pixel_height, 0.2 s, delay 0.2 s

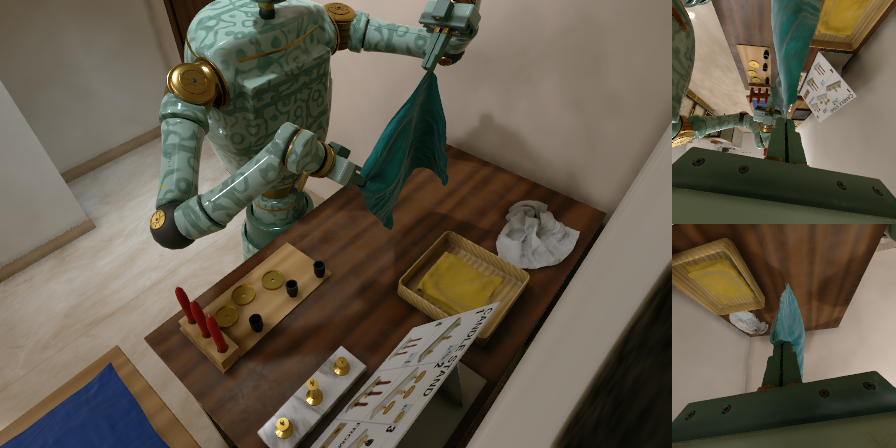R 34 590 706, 58 70 42, -69 14 71, 1. L 186 404 852, -42 71 -57, 70 -15 -70, 1. Base. Camera 897, -2 72 69, 100 2 0

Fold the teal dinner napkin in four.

R373172295515504490499 L429062494500500500499
